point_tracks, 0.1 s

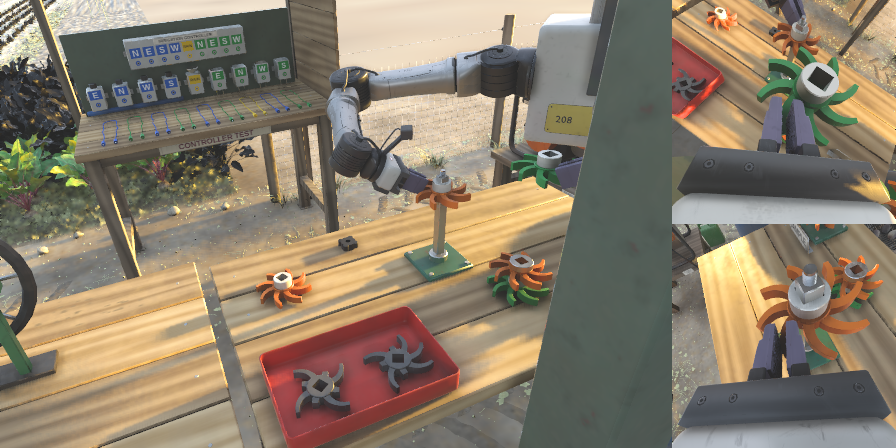R 185 -90 1060, 89 33 31, 10 52 -85, 9. L 400 -85 817, -64 17 75, 63 -44 64, 9. Base. Camera 1491, -7 -85 -52
0: (370.9, 163.0, 1.023)
1: (416.0, 179.7, 1.072)
2: (419.3, 185.5, 1.047)
10: (645.5, 154.0, 0.727)
11: (569.5, 170.6, 0.826)
12: (564.1, 177.0, 0.807)
base: (0.000, 0.000, 0.000)

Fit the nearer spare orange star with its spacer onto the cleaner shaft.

0: (371.3, 180.1, 1.044)
1: (416.1, 196.6, 1.090)
2: (418.3, 200.8, 1.073)
10: (645.7, 154.0, 0.726)
11: (568.8, 171.5, 0.823)
12: (565.1, 175.9, 0.810)
